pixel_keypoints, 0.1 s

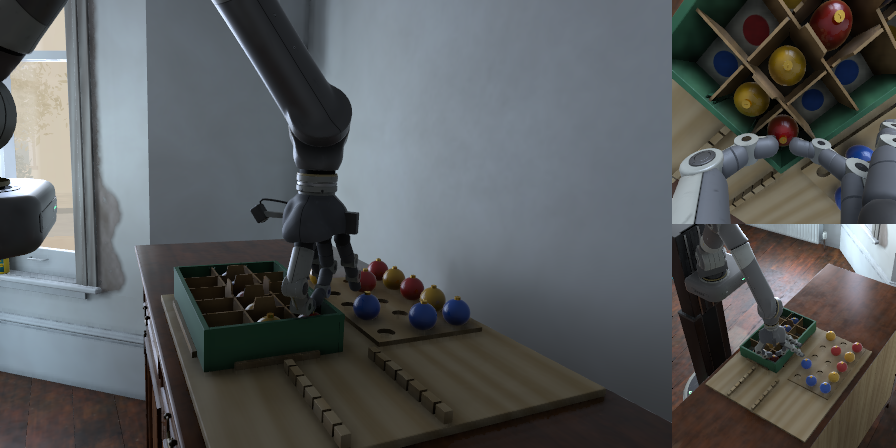R -36 126 750, -5 98 17, 34 -15 93, 12, tips 0 -19 158, 30 122 160, 0 17 160, -30 120 161. Base. Camera 1277, 5 -98 -17

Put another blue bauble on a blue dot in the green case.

R478504499471624496480613502t500500500i500503497m500500500r500504497 B500500500
